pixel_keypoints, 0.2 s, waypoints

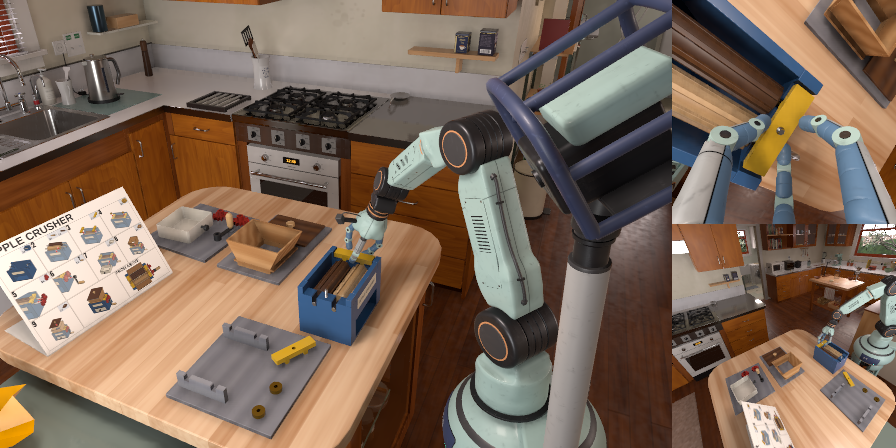R 57 77 1430, -32 70 64, 32 -55 77, 36, tips 0 -26 151, 23 15 149, -21 12 147. Base. Camera 1845, -1 -87 -50

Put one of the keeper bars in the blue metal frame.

R535497501517548505521535497t500505498i500499500m504495498 B500500500
